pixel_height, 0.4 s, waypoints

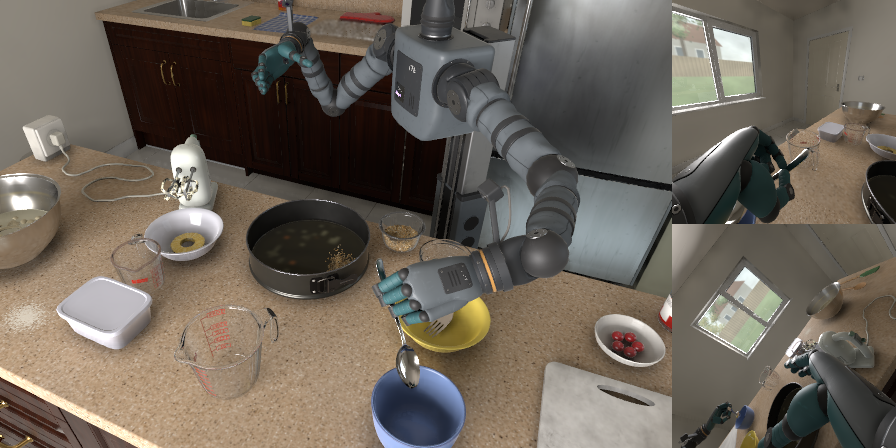R -118 380 1102, 41 10 -91, -91 16 -39, 96, tips 15 -12 123, 21 106 124, 4 106 125, -13 107 122, -28 104 102. L 69 502 507, -58 72 38, 76 32 56, 0, tips 18 -37 106, 19 -53 108, 7 -44 71, -10 -41 62, -21 -40 56. Camera 688, 0 60 80, 100 0 0

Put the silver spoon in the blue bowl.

R284070308500500500500 L387330136501494501501t500498499i500503498m500500500r500500500l500500500
